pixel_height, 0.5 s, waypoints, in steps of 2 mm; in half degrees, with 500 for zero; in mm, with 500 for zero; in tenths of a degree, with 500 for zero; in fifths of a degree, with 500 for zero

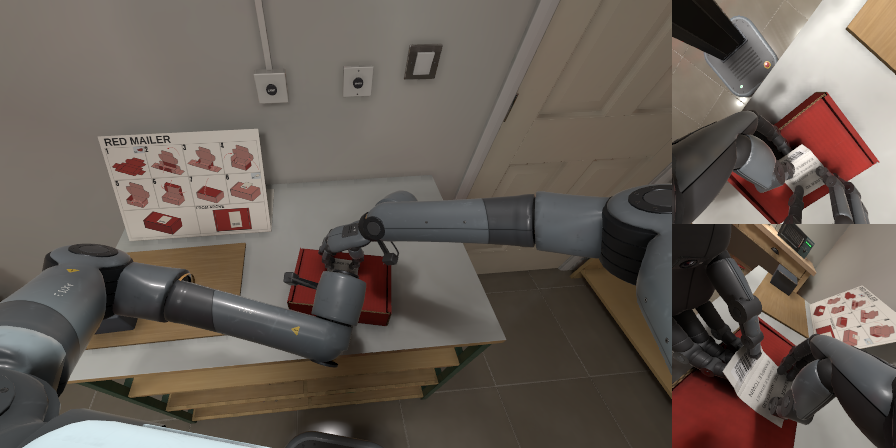R 14 623 398, -1 100 1, -99 -1 16, 34, tips 17 21 123, 26 72 125, 6 73 125, -15 73 121. L 5 607 325, 11 50 86, 6 -86 50, 7, tips 17 -37 122, 25 -59 124, 6 -60 124, -13 -57 121. Base. Head 9 50. Camera 1515, 0 76 65, 100 0 0

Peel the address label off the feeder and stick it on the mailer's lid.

R342267439498500499501t500500500i500500500m500503501r500500500 L338288454500500500499t500500500i500500500m500500500r500500500 B500500500 E500500
